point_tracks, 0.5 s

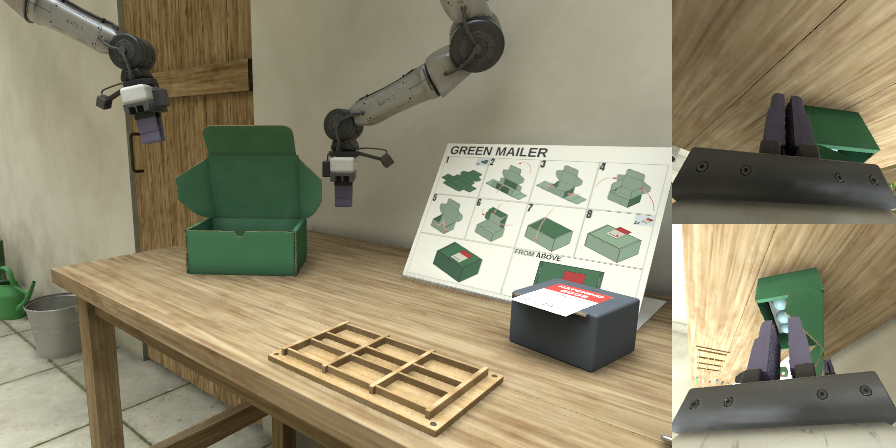R -390 -186 1075, 18 97 16, 8 -18 98, 12. L 18 -52 1166, 0 98 19, -10 19 -98, 4. Base. Camera 291, 0 -98 -18
0: (138.3, 78.8, 1.055)
1: (148.9, 136.1, 1.059)
2: (155.5, 135.9, 1.091)
10: (342.9, 148.0, 1.144)
11: (342.2, 201.2, 1.154)
12: (343.1, 199.6, 1.178)
base: (0.000, 0.000, 0.000)

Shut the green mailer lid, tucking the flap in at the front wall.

0: (133.3, 123.5, 1.082)
1: (153.0, 176.6, 1.089)
2: (156.8, 175.9, 1.109)
10: (358.0, 128.8, 1.059)
11: (342.9, 184.3, 1.072)
12: (343.5, 183.3, 1.093)
